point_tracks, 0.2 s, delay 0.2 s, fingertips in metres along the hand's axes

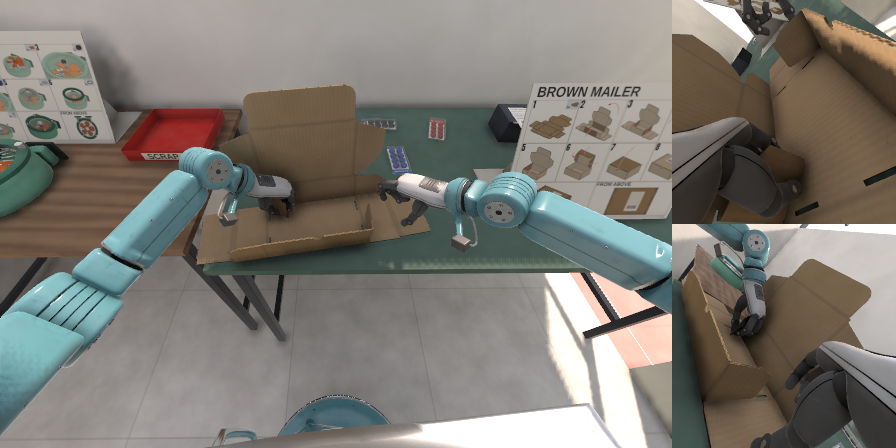R 125 -35 575, -31 35 89, -70 -71 3, 40, tips 15 5 125, 16 76 113, 6 44 73. L -142 -35 650, -7 46 89, -89 37 -26, 0, tips 17 -39 122, 22 -55 119, 4 -50 112. Base. Camera 511, 0 -61 -79
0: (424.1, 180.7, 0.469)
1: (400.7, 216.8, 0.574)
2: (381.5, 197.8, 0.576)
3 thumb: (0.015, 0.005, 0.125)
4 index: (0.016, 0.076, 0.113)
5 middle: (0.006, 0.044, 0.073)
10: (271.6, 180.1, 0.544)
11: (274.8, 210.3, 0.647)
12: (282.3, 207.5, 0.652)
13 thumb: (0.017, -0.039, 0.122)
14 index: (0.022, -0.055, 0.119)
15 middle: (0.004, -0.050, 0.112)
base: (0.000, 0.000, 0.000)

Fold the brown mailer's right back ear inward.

0: (426.4, 167.5, 0.546)
1: (404.7, 200.7, 0.651)
2: (391.1, 187.5, 0.654)
3 thumb: (0.016, 0.017, 0.108)
4 index: (0.016, 0.074, 0.108)
5 middle: (0.006, 0.044, 0.075)
10: (272.2, 185.5, 0.559)
11: (274.8, 214.9, 0.662)
12: (282.2, 212.1, 0.667)
13 thumb: (0.014, -0.046, 0.120)
14 index: (0.021, -0.049, 0.117)
15 middle: (0.004, -0.049, 0.112)
